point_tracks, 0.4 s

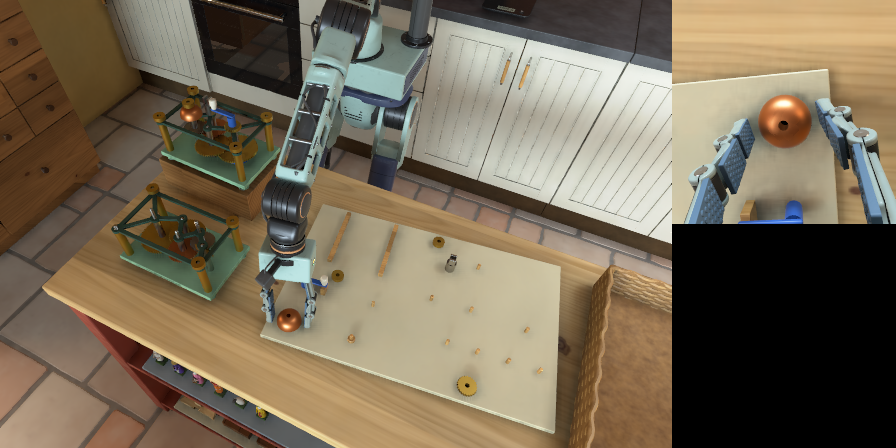R -96 184 940, -5 80 60, -99 -13 9, 65. Base. Camera 1703, 1 -63 -77
0: (287.4, 269.9, 0.868)
1: (308.7, 316.3, 0.936)
2: (267.9, 310.1, 0.944)
base: (0.000, 0.000, 0.000)

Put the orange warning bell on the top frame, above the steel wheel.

0: (287.3, 269.6, 0.867)
1: (299.3, 314.7, 0.937)
2: (277.1, 311.4, 0.942)
